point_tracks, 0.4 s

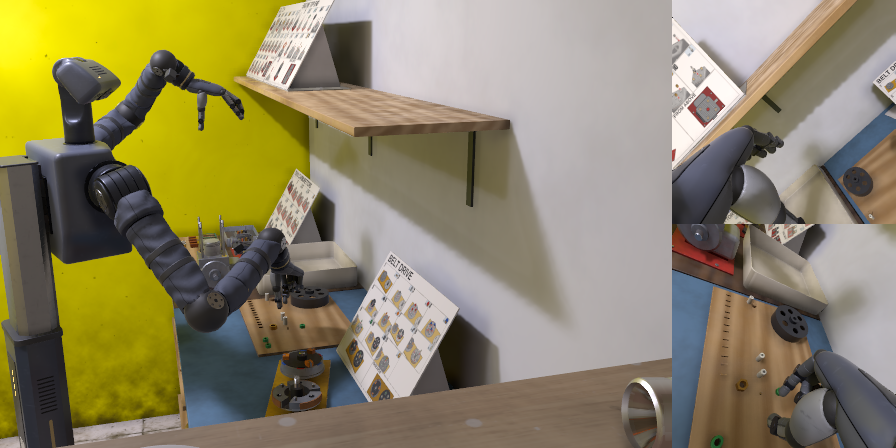R -145 210 1950, 0 97 23, 31 -22 93, 12, tips 15 28 124, 15 66 126, 6 43 75, -10 40 66, -21 39 59. L -329 -294 2046, 25 91 34, -96 28 -6, 96, tips 15 12 123, 21 -106 124, 4 -106 125, -13 -107 122, -28 -104 102. Camera 1609, -1 -97 -26
0: (280.9, 257.9, 1.922)
1: (279.3, 302.2, 1.935)
2: (283.8, 298.4, 1.965)
3: (0.015, 0.028, 0.124)
4: (0.015, 0.066, 0.126)
5: (0.006, 0.043, 0.075)
6: (-0.010, 0.040, 0.066)
7: (-0.021, 0.039, 0.059)
10: (207.0, 79.1, 2.004)
11: (200.2, 125.6, 2.042)
12: (239.5, 114.6, 2.049)
13: (0.015, 0.012, 0.123)
14: (0.021, -0.106, 0.124)
15: (0.004, -0.106, 0.125)
16: (-0.013, -0.107, 0.122)
17: (-0.028, -0.104, 0.102)

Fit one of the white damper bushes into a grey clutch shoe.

0: (283.7, 262.7, 1.988)
1: (281.4, 305.0, 2.006)
2: (288.9, 301.6, 2.031)
5: (0.006, 0.044, 0.074)
7: (-0.021, 0.039, 0.060)
10: (206.9, 79.1, 2.004)
11: (200.1, 125.6, 2.042)
12: (239.4, 114.6, 2.049)
